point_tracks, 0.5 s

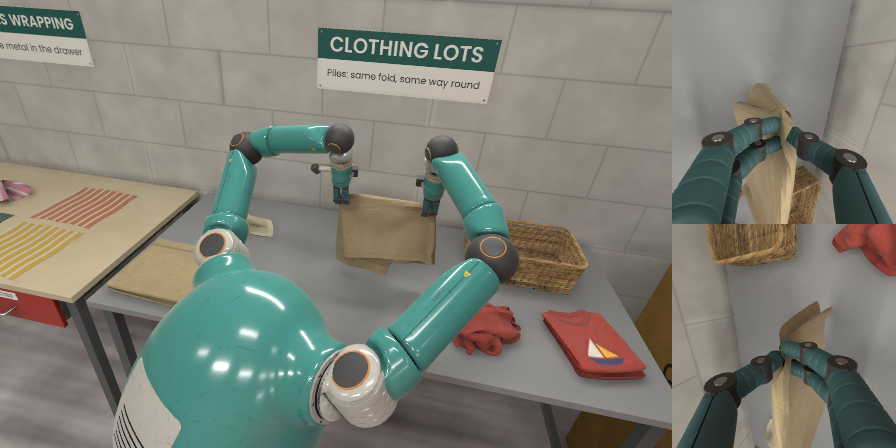R 260 -45 1101, 7 53 85, -18 84 -51, 0, tips 0 -9 145, 12 5 145, -12 9 146. L 24 -82 1136, 7 52 85, 18 -85 50, 1, tips 0 10 144, 12 -10 144, -12 -7 146. Base. Camera 828, 4 -85 -52
0: (433.6, 180.6, 0.999)
1: (428.0, 204.1, 1.106)
2: (427.5, 210.0, 1.096)
3: (0.000, -0.009, 0.145)
4: (0.012, 0.005, 0.145)
5: (-0.012, 0.009, 0.146)
10: (341.1, 168.3, 1.034)
11: (343.9, 191.7, 1.142)
12: (342.7, 197.7, 1.131)
13: (0.000, 0.010, 0.144)
14: (0.012, -0.010, 0.144)
15: (-0.012, -0.007, 0.146)
base: (0.000, 0.000, 0.000)

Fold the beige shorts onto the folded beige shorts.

0: (433.7, 180.5, 0.999)
1: (428.1, 204.0, 1.105)
2: (427.6, 209.9, 1.095)
3: (0.000, 0.015, 0.130)
4: (0.012, -0.013, 0.136)
5: (-0.012, -0.010, 0.136)
10: (341.0, 168.2, 1.033)
11: (343.8, 191.7, 1.141)
12: (342.6, 197.4, 1.131)
13: (0.000, -0.012, 0.131)
14: (0.012, 0.004, 0.138)
15: (-0.012, 0.010, 0.136)
base: (-0.016, 0.018, 0.032)
